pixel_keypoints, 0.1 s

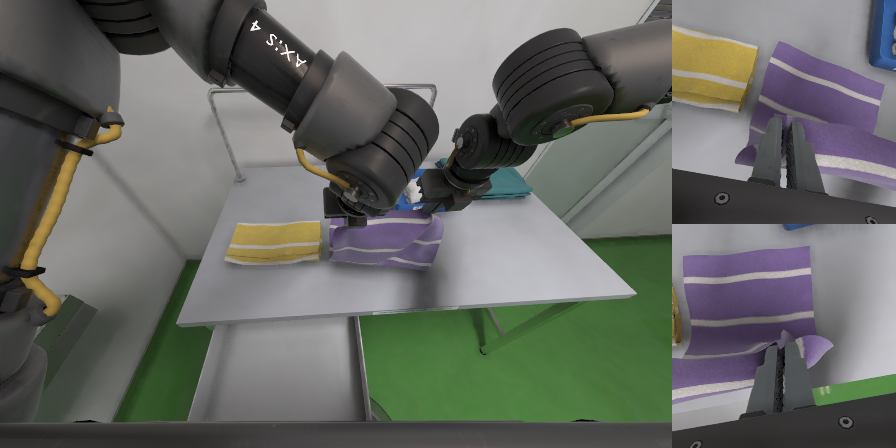R 212 -36 501, -2 37 93, 100 -5 4, 5. L 30 -24 491, -4 15 99, 100 -5 5, 7. Base. Head 0 47. Camera 1402, 0 -68 -73

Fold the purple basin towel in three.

R620451519590497508597496507 L520480517520503510506504508 B500500500 E499500
